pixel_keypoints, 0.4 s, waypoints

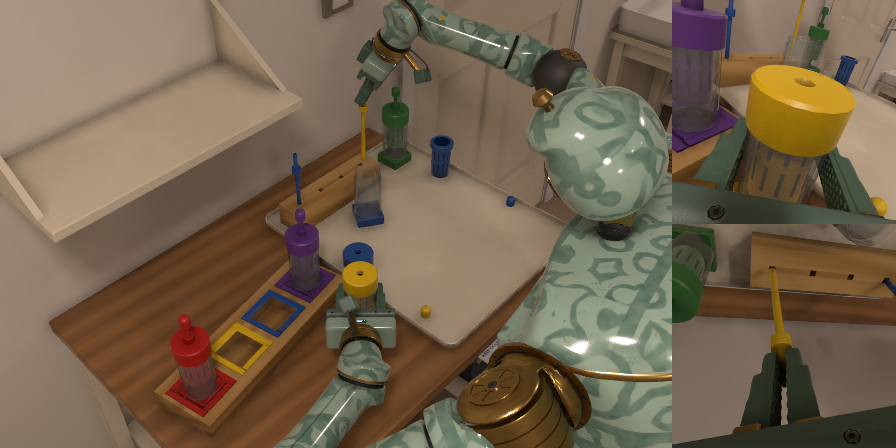R 54 -255 1492, -36 57 74, -42 61 -67, 7. L 42 116 1284, 2 -55 83, 100 -2 -4, 54. Base. Camera 1017, -4 -75 -66

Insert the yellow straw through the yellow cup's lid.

R552212449526282447523290449 L524669500542598500505599500 B500500500
